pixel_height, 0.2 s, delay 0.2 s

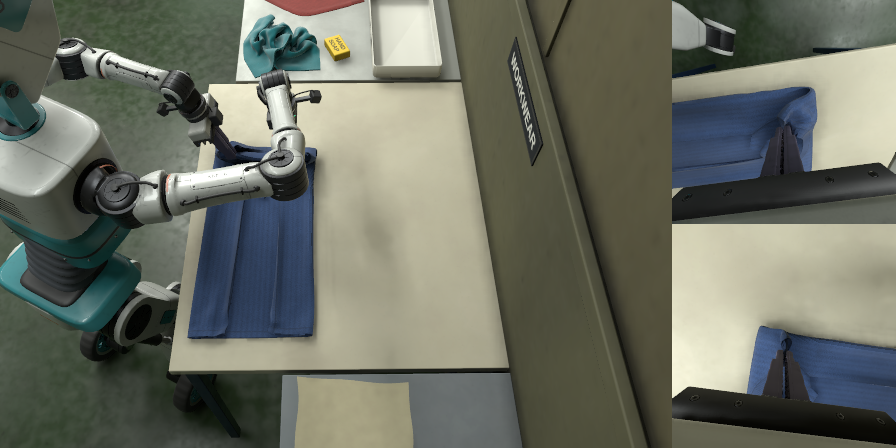R -103 1232 970, 14 99 0, 1 0 -100, 5. L -281 1232 973, 33 95 0, -1 0 100, 2. Base. Camera 1310, 0 85 52, 100 0 0

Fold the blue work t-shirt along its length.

R296161079500500500498 L228160079500501495501 B500500500
